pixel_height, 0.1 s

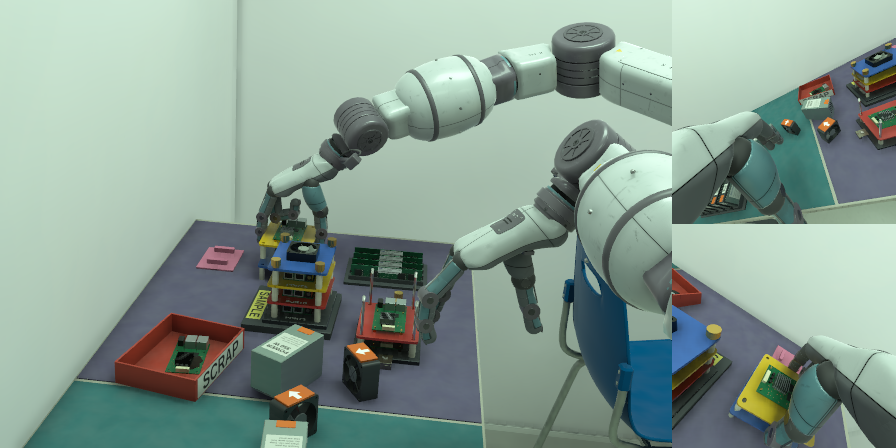R -52 629 1545, -1 100 0, -99 -1 13, 60, tips 22 4 154, 22 114 155, 9 55 82. L 215 516 1007, 0 100 0, 99 0 15, 119, tips 22 14 152, 30 -130 154, 6 -130 154. Camera 695, 2 36 93, 100 -5 0

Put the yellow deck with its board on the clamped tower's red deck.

R290227084500500500485t501523500i501477501m500500499 L480322179
